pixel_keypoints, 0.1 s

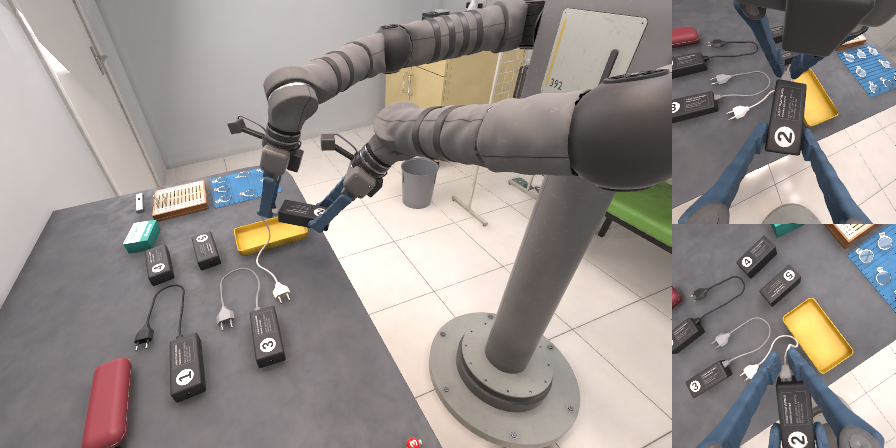R -149 -35 736, -29 75 60, 10 -60 79, 11. L -31 -19 735, -58 57 59, 18 -61 77, 49. Camera 562, -7 -79 -61

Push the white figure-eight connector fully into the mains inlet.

R444405499432480505434472494 L518432500488474495482498505
